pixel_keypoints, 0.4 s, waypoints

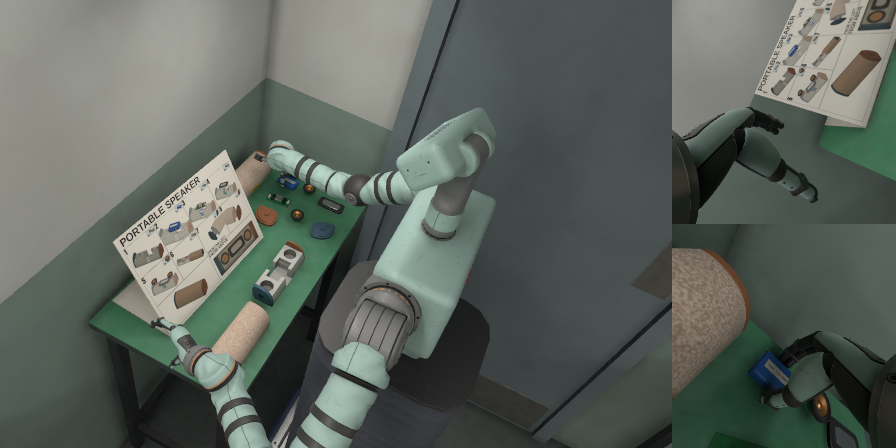R -160 -147 1837, -18 67 72, 49 -57 66, 47, tips 13 9 105, 18 69 106, 3 68 106. L -382 270 1228, -71 33 62, 36 93 -7, 81, tips 13 10 103, 18 -89 104, 3 -89 105. Base. Camera 1263, 18 -68 -72

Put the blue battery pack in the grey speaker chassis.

R456393501448438506455429496t500508500i500489500m500493500 L359662500 B500500500
